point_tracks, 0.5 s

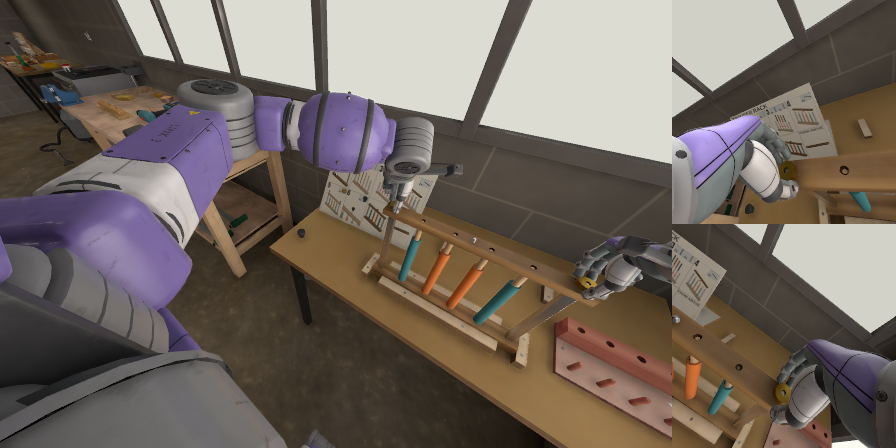R 457 107 405, 0 72 69, 56 -57 60, 32, tips 15 23 124, 24 70 125, 6 70 125, -10 40 66. L 152 -53 568, 1 72 70, -17 69 -71, 32, tips 15 -23 125, 24 -70 125, 6 -70 125, -10 -40 66. Base. Head 37 44. Camera 666, 0 -72 -70
0: (652.3, 237.1, 0.322)
1: (589.3, 293.2, 0.389)
2: (585.9, 272.1, 0.421)
3: (0.015, 0.023, 0.124)
4: (0.024, 0.070, 0.125)
5: (0.006, 0.070, 0.125)
6: (-0.010, 0.040, 0.066)
10: (405.1, 158.7, 0.485)
11: (395.2, 208.7, 0.550)
12: (394.8, 196.0, 0.587)
13: (0.015, -0.023, 0.125)
14: (0.024, -0.070, 0.125)
15: (0.006, -0.070, 0.125)
16: (-0.010, -0.040, 0.066)
base: (0.000, 0.000, 0.000)
head: (0.638, 0.770)

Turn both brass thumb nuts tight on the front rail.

0: (653.7, 236.2, 0.322)
1: (597.3, 294.3, 0.387)
2: (579.3, 269.1, 0.424)
5: (0.006, 0.069, 0.125)
10: (405.6, 158.6, 0.486)
11: (399.6, 208.4, 0.551)
12: (390.8, 196.0, 0.587)
13: (0.016, -0.024, 0.125)
14: (0.024, -0.069, 0.125)
